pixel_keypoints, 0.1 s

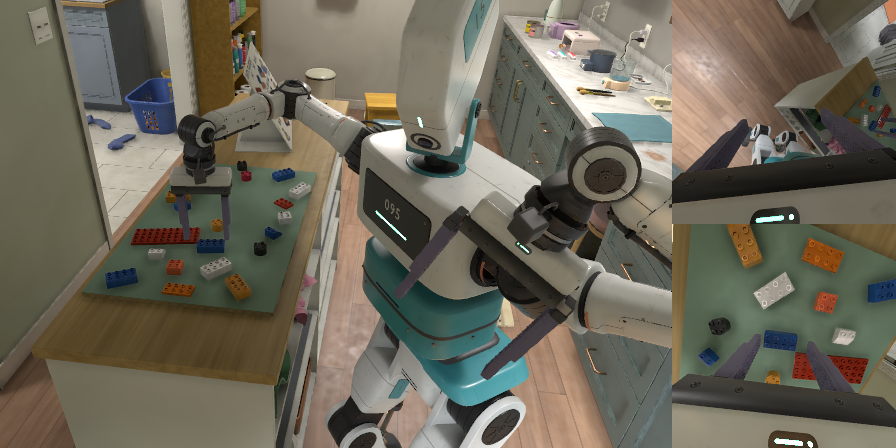R -306 22 1264, -5 85 53, -100 0 -8, 81. L 136 125 651, -47 71 53, -72 -65 24, 128. Base. Camera 770, 4 -84 -53

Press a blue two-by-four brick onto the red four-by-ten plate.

R368446502393512502351512502 L672553500 B500500500
